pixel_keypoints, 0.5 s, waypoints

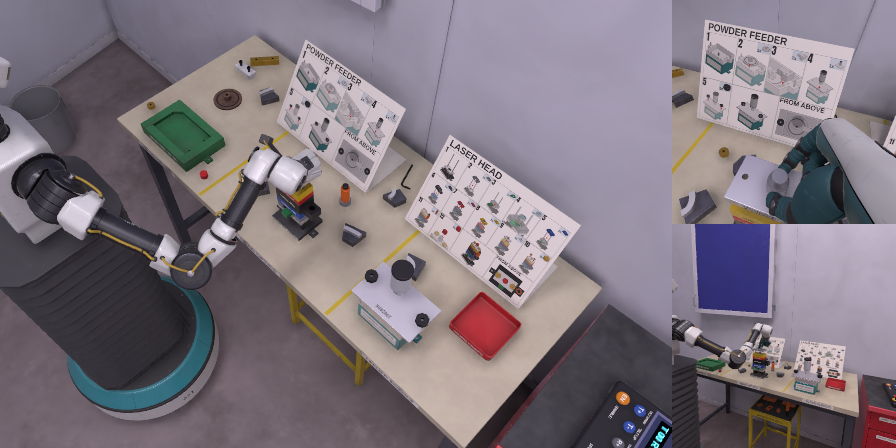R -114 -148 1597, -37 18 91, 72 -57 40, 9, tips 15 31 124, 15 64 125, 7 45 63, -10 43 56, -22 42 51. Base. Camera 1503, 0 -55 -84

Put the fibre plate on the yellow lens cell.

R472402506455424507461417505t503516495i503485495m500500500r500500500l500500500 B500500500
